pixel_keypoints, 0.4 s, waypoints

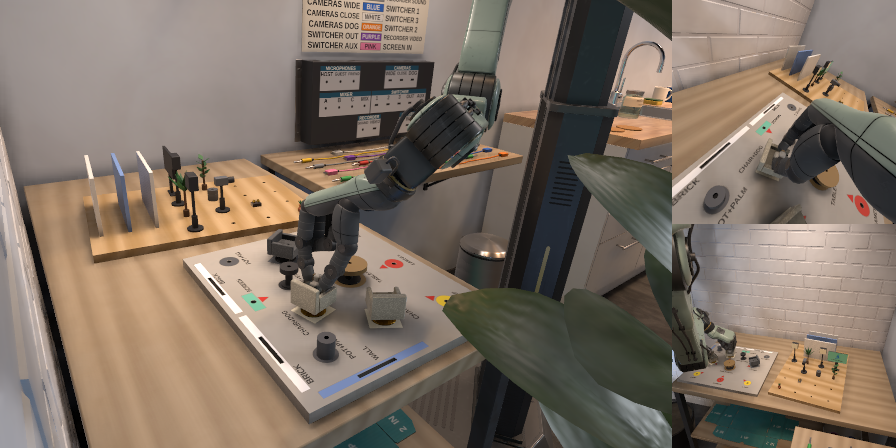R -25 71 643, -23 95 21, -73 -31 61, 5, tips 20 39 149, 21 72 150, 8 54 76, -14 50 67. Base. Camera 397, 5 -92 -40

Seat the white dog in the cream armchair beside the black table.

R494420506484546503468535511t500494500i499507500m500500504r500500504 B500500500
